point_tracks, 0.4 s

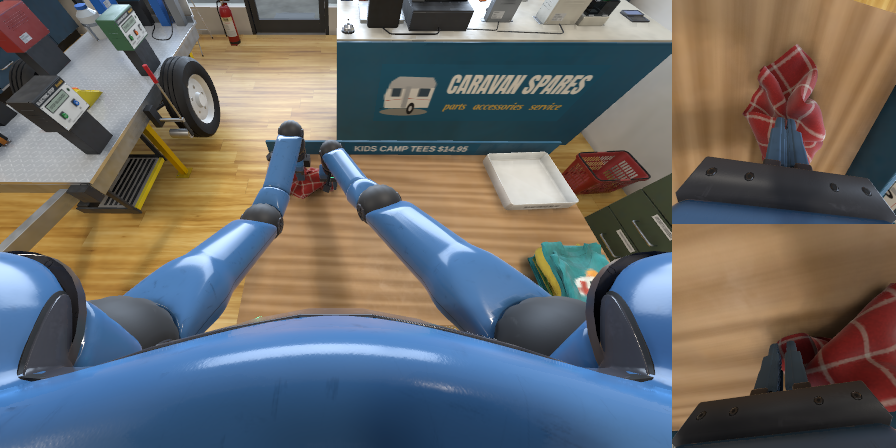R -14 -161 945, 1 34 94, -100 -1 1, 10. L -140 -190 899, 0 41 91, 0 -91 41, 2. Base. Head 0 62. Camera 773, 0 -47 -88
0: (331.0, 168.6, 0.832)
1: (335.2, 184.8, 0.945)
2: (328.0, 184.8, 0.945)
10: (295.4, 155.1, 0.790)
11: (300.4, 173.4, 0.904)
12: (300.0, 178.0, 0.894)
base: (0.000, 0.000, 0.000)
head: (0.001, 1.083)

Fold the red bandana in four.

0: (329.5, 169.5, 0.836)
1: (332.7, 185.6, 0.948)
2: (327.7, 185.5, 0.948)
10: (295.4, 155.0, 0.791)
11: (300.4, 173.0, 0.905)
12: (300.0, 178.2, 0.895)
